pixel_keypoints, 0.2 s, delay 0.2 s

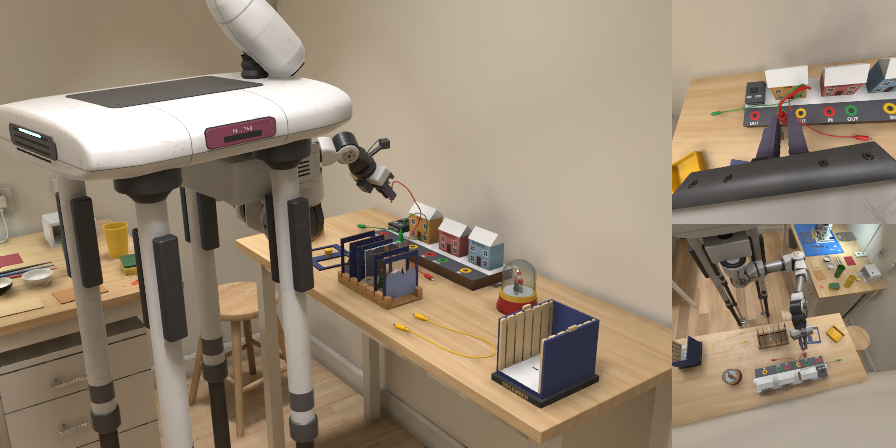R 146 -82 2045, 54 50 67, 67 22 -71, 11. Base. Camera 787, -3 -94 -33

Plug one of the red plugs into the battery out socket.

R522451537544484532548487535 B500500500
